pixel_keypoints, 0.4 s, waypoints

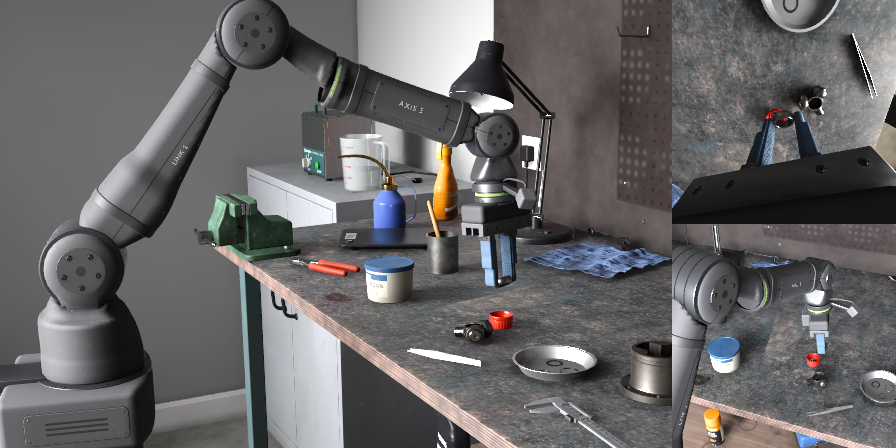R 262 83 1540, 9 99 14, -80 15 -59, 29. Camera 1360, -3 -98 -21

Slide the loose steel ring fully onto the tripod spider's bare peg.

R586493517615596501609600509
